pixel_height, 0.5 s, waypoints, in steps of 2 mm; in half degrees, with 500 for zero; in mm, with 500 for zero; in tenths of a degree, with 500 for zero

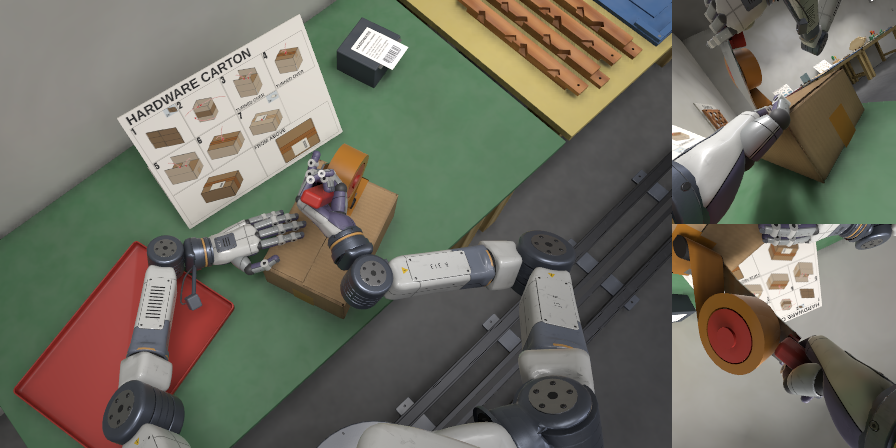R -13 896 482, 15 -30 94, -88 39 27, 0, tips 24 73 95, 20 80 127, 6 36 68, -10 31 64, -14 28 91. L -136 1184 414, 61 79 12, -73 61 -30, 35, tips 61 -93 60, 25 -138 104, 4 -147 109, -17 -141 102, -41 -114 95. Base. Camera 2030, 0 93 38, 100 0 0

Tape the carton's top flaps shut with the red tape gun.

R315184559497500500500t502514484i500489499m501502492r500501498l502499498 L273255417495499502499t498502505i502504503m500503501r497511510l500500500 B500500500
